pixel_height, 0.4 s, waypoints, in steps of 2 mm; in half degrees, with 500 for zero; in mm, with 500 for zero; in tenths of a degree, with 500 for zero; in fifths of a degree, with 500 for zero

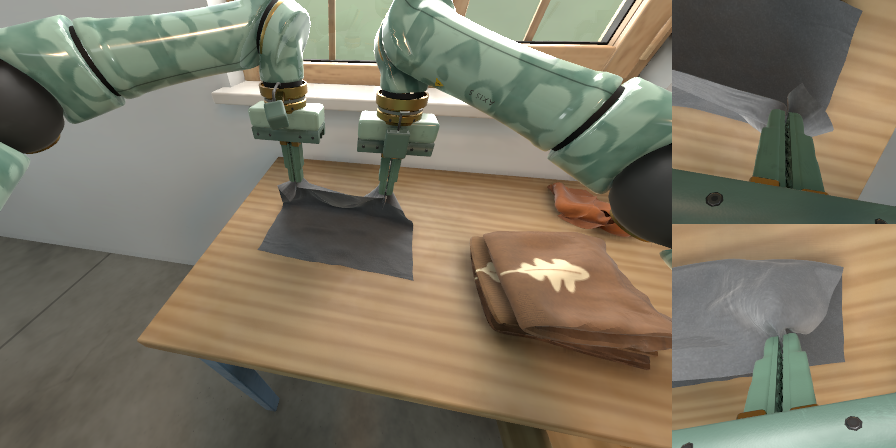R 91 229 343, 1 100 0, 99 -1 -17, 2. L -77 225 379, 0 100 0, -98 0 19, 2. Base. Head 12 43. Camera 1134, 0 68 73, 100 0 0

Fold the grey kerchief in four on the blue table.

R383211436500500500498 L291197438500500500498 B500500500
